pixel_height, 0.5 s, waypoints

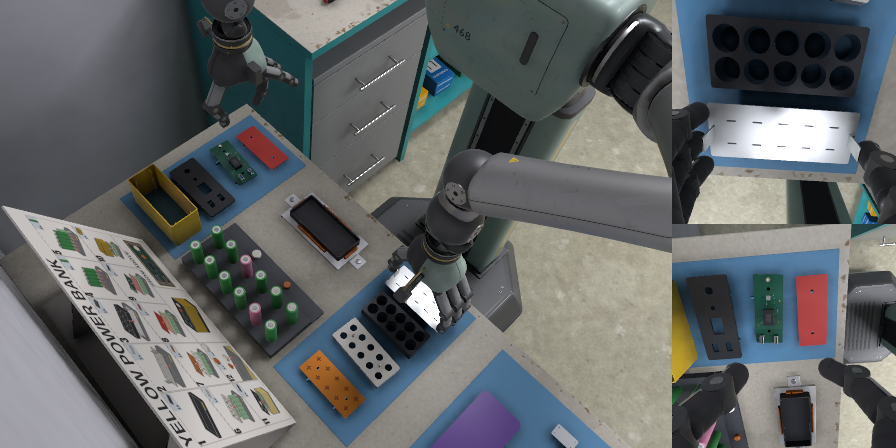R -115 810 719, 1 100 -1, 72 0 69, 53, tips 0 -36 145, 23 103 129, 0 34 146, -23 103 129. L 200 923 436, 0 100 0, -69 0 73, 113, tips 0 65 146, 23 -63 147, 0 -66 147, -23 -63 147. Base. Camera 968, 5 85 52, 100 -6 0

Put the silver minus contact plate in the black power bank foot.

R240107158500500500476t500511500i500500500m500489500r500500500 L382254062501499499485t500497500i500502500m500506501r500502500 B500500500
